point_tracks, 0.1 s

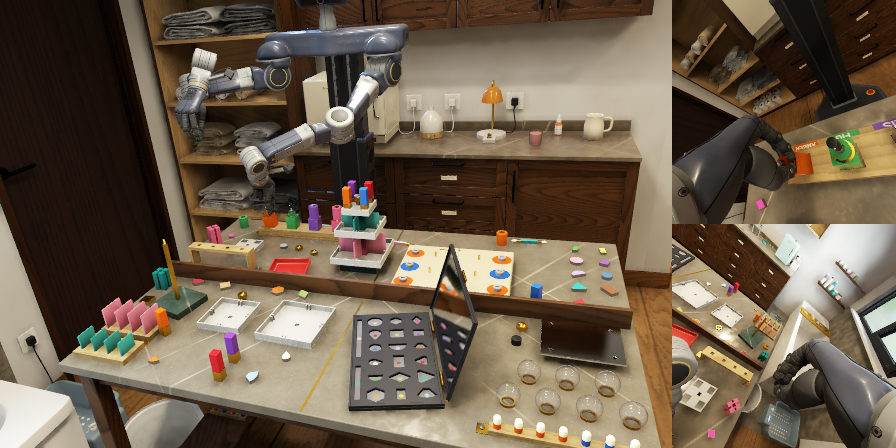R -418 -268 1617, 7 93 36, -35 36 -86, 5, tips 14 36 125, 24 55 126, 6 57 126, -10 42 60, -22 40 55. L -224 -51 1807, 4 91 41, -2 41 -91, 9, tips 17 -31 124, 23 -49 124, 7 -61 126, -10 -43 56, -22 -42 51. Base. Camera 752, -9 -91 -40
0: (190.5, 94.7, 1.573)
1: (199.5, 134.0, 1.627)
2: (194.8, 135.8, 1.606)
3: (0.014, 0.036, 0.125)
4: (0.024, 0.055, 0.126)
5: (0.006, 0.057, 0.126)
6: (-0.010, 0.042, 0.060)
7: (-0.022, 0.040, 0.055)
10: (265.5, 174.4, 1.758)
11: (268.4, 209.6, 1.794)
12: (269.6, 206.4, 1.820)
13: (0.017, -0.031, 0.124)
14: (0.023, -0.049, 0.124)
15: (0.007, -0.061, 0.126)
16: (-0.010, -0.043, 0.056)
17: (-0.022, -0.042, 0.051)
base: (0.000, 0.000, 0.000)

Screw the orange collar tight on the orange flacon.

0: (190.0, 94.9, 1.573)
1: (198.7, 134.3, 1.625)
2: (194.9, 135.8, 1.608)
3: (0.016, 0.042, 0.123)
4: (0.023, 0.051, 0.125)
5: (0.006, 0.055, 0.125)
6: (-0.010, 0.042, 0.059)
7: (-0.021, 0.040, 0.054)
10: (264.9, 174.9, 1.759)
11: (268.1, 209.6, 1.798)
12: (268.8, 207.4, 1.817)
13: (0.017, -0.030, 0.124)
14: (0.023, -0.050, 0.124)
15: (0.007, -0.062, 0.126)
16: (-0.010, -0.042, 0.056)
17: (-0.021, -0.041, 0.051)
